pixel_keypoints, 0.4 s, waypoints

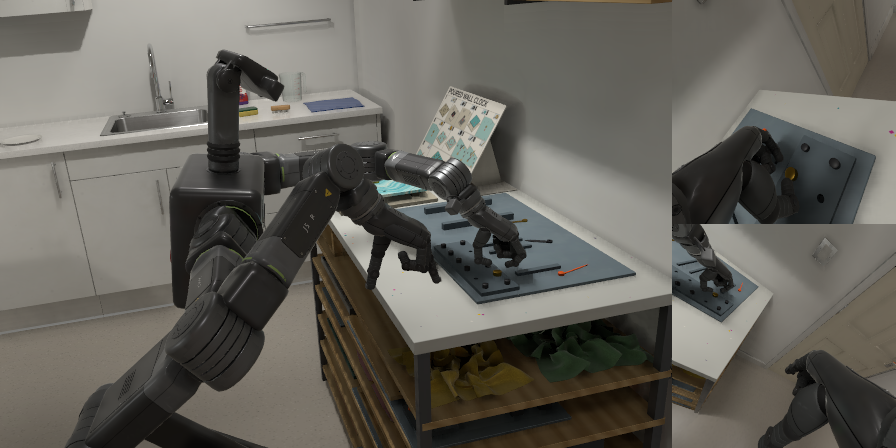R 112 88 1038, 7 93 36, 99 -9 6, 65, tips 15 -9 124, 15 99 126, 7 44 74, -10 40 66, -21 39 60. L 353 96 1398, 7 93 36, -96 -4 29, 14, tips 17 -26 106, 17 -67 107, 6 -43 74, -10 -40 66, -21 -39 60. Base. Camera 645, -7 -93 -36

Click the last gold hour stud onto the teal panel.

R565476500543584500591576500t500500500i500504499m500500499r500500499l500500500 L660492503653567502666569504t500500500i500499500m500500500r500500500l500500499 B500500500
